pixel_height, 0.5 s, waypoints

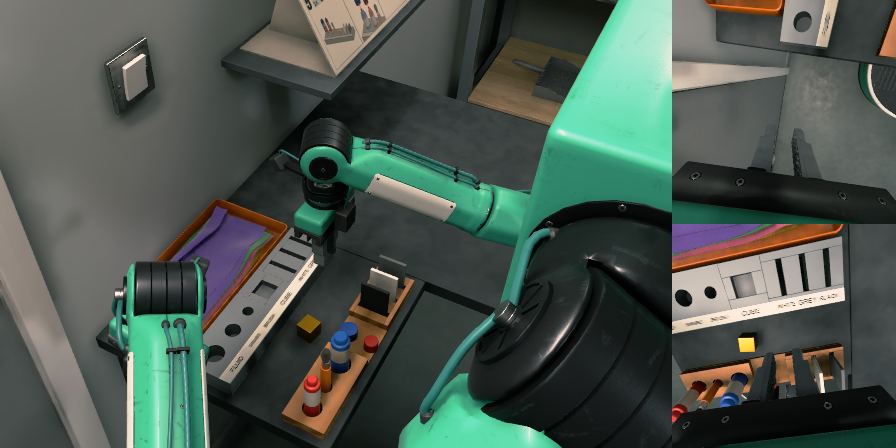R -1 824 793, 0 100 1, 47 -1 88, 20. L -216 772 512, -23 96 13, 84 26 -47, 20. Base. Camera 947, 1 69 72, 100 -2 0

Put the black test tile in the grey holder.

R375276098500500500500 L153379175 B500500500
